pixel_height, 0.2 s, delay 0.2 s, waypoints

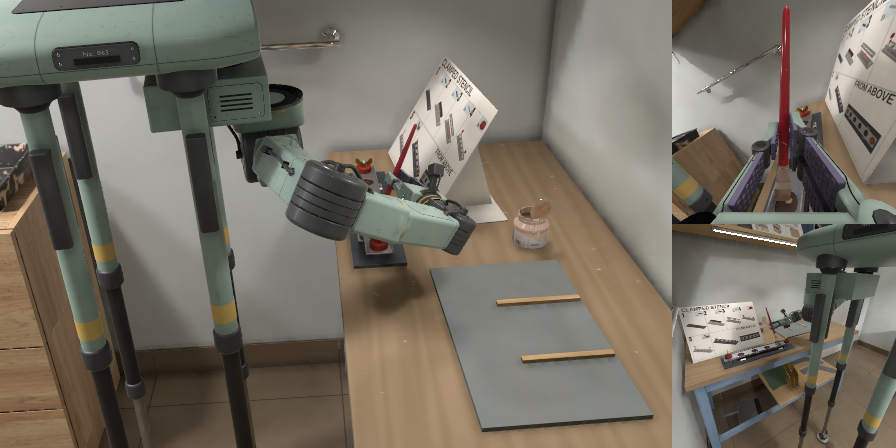R 98 665 1360, -34 4 94, 87 40 30, 12. Base. Camera 809, -2 49 87, 100 4 0

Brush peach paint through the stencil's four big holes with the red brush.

R398180143499499499488 B500500500
